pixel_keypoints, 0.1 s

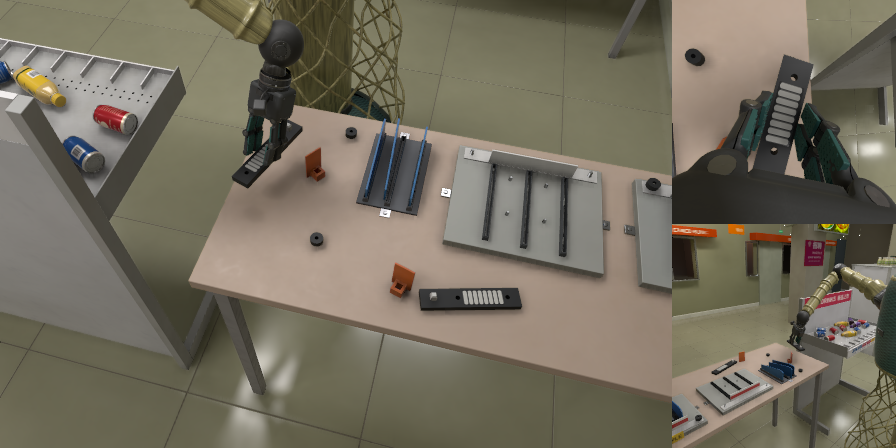R -156 -160 1159, -23 79 56, -83 -46 31, 41. Base. Camera 990, 1 -56 -83

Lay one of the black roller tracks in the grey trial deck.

R458309483453394486437374488
